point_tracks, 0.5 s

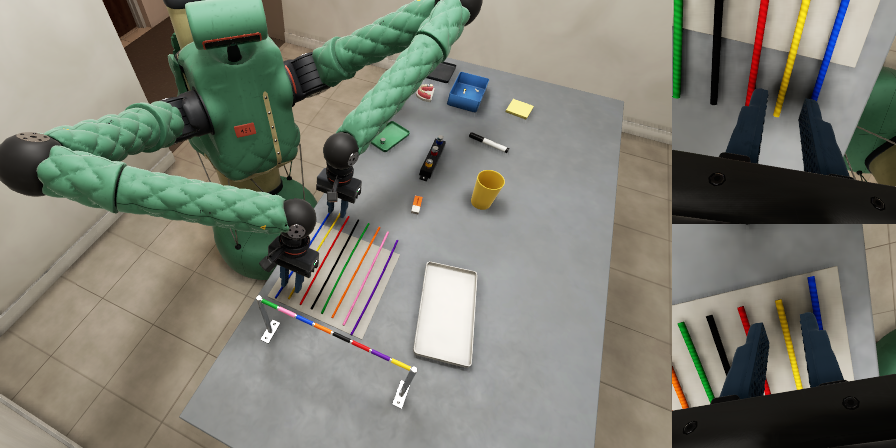R -109 148 991, -11 76 64, -90 -35 26, 27. L 3 -37 1128, -5 67 74, -90 -35 26, 27. Camera 1728, 0 -59 -81
0: (292.9, 247.9, 0.915)
1: (298.9, 286.9, 0.985)
2: (282.3, 279.5, 0.997)
10: (338.4, 177.4, 1.039)
11: (328.7, 206.8, 1.134)
12: (343.7, 212.5, 1.122)

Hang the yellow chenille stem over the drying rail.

0: (293.3, 251.9, 0.922)
1: (297.7, 289.6, 0.994)
2: (284.1, 283.4, 1.004)
10: (339.2, 181.5, 1.046)
11: (330.7, 210.7, 1.140)
12: (343.0, 215.5, 1.130)
